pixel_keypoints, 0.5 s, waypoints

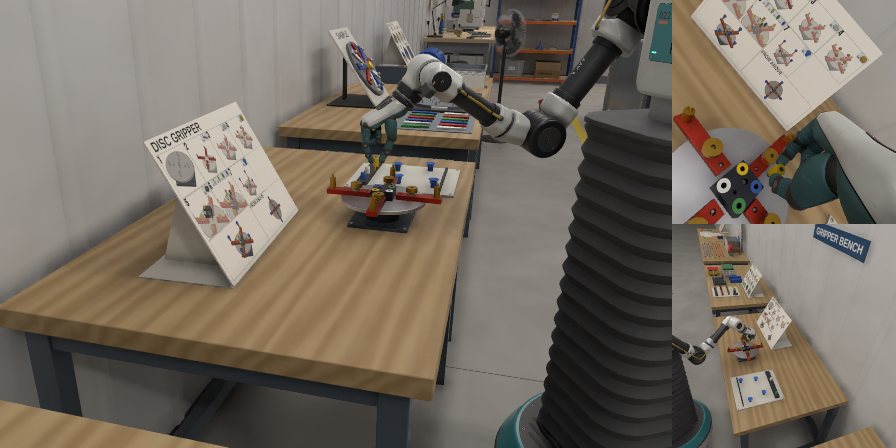R 94 -155 1384, -4 93 36, -99 0 -12, 2, tips 16 35 124, 16 59 125, 7 45 62, -10 42 56, -22 42 51. Base. Camera 1327, 1 -93 -36

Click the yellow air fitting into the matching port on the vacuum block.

R542347491542425491535424491t501510497i502491496m500500500r500500500l500500500 B500500500
